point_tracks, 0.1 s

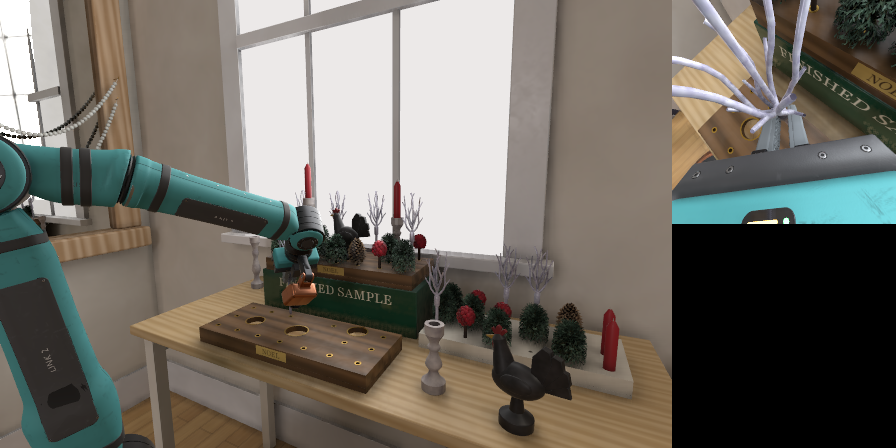R -129 148 1009, -25 62 74, 92 -7 38, 12. Camera 445, -2 -99 -15
0: (295.9, 252.2, 0.920)
1: (282.7, 277.4, 1.003)
2: (294.0, 275.9, 1.015)

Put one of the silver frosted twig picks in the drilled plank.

0: (295.8, 252.7, 0.920)
1: (283.3, 277.7, 1.003)
2: (293.2, 276.4, 1.014)
